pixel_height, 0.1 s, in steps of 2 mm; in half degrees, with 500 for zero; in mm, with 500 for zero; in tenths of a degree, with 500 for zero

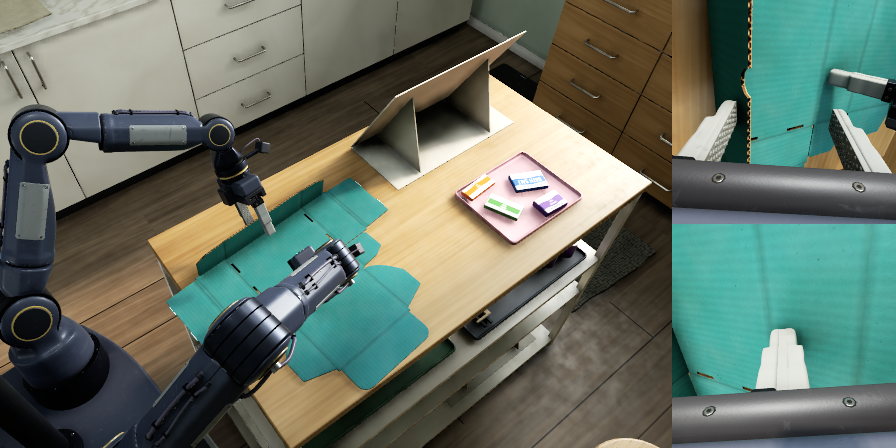R -79 1052 695, -34 86 37, 59 50 -64, 0. L -171 973 793, 33 87 -36, 59 -49 -64, 78. Base. Camera 1928, 0 77 63, 100 0 0

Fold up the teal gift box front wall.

R300285433499500500500 L265234471499500499488
